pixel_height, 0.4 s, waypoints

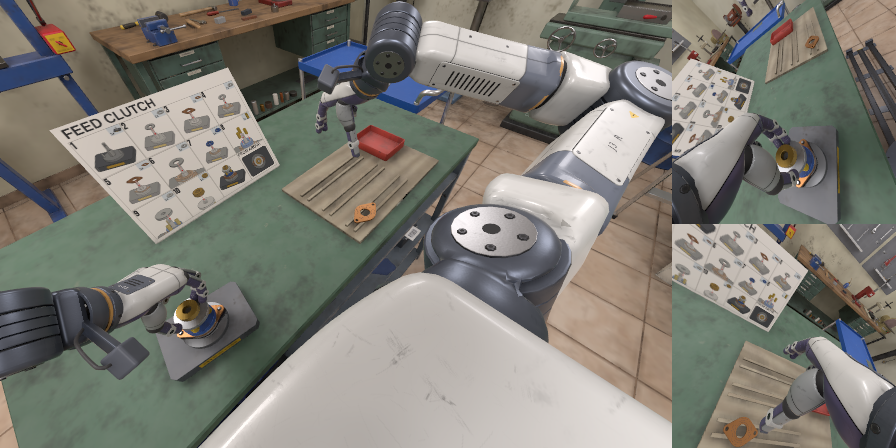R 4 317 488, 0 100 0, -62 0 79, 96, tips 15 -12 123, 23 106 124, 6 106 125, -10 40 66, -21 39 60. L -257 438 156, -1 100 -1, -30 -2 -95, 41, tips 15 -19 124, 24 -75 125, 7 -75 125, -10 -41 64, -22 -40 58. Base. Camera 549, 0 78 62, 100 0 0

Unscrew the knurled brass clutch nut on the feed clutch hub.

R337138232t500500500i499500500m499500500r500500500l500500500 L185307114501525499499t500500500i500501500m500500500r500500501l501501502 B500500500
